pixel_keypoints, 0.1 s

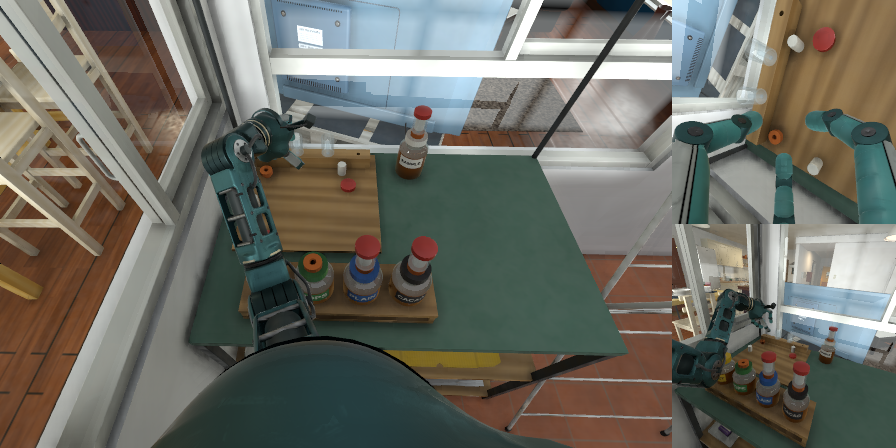R -115 -171 751, 18 3 98, -26 97 2, 50, tips 0 -33 152, 29 16 152, -29 17 152. Base. Head -8 55. Camera 714, 0 -57 -82

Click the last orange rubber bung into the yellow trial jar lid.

R426374566443369558439415558t500500500i501500500m500500500 B500500500 E501500
